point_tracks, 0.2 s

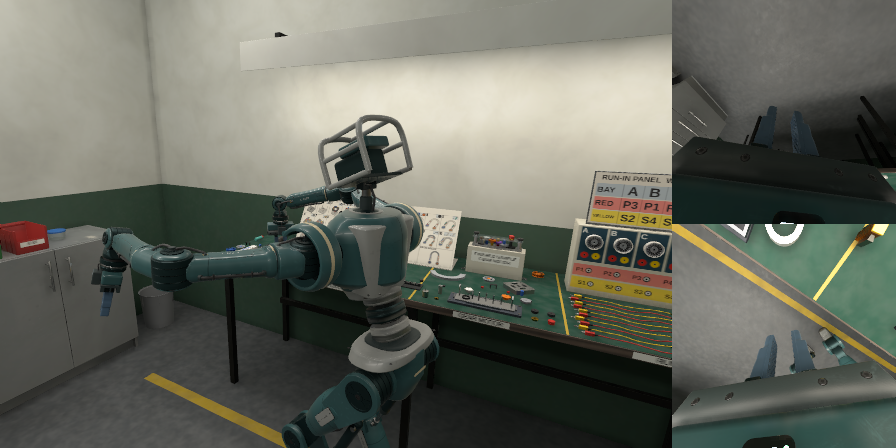R -242 112 1585, -3 97 25, 96 -4 29, 22. L -650 240 1017, -26 96 12, 51 24 -83, 22. Base. Camera 611, 2 -97 -23
0: (279.5, 222.0, 1.555)
1: (275.0, 248.8, 1.579)
2: (284.5, 248.2, 1.591)
10: (112.0, 268.0, 1.002)
11: (104.0, 311.5, 0.999)
12: (104.3, 305.1, 1.034)
base: (0.000, 0.000, 0.000)

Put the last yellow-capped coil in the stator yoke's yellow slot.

0: (281.8, 221.5, 1.564)
1: (277.2, 248.1, 1.589)
2: (286.7, 247.6, 1.600)
10: (112.0, 268.1, 1.002)
11: (104.0, 311.7, 0.999)
12: (104.2, 305.2, 1.034)
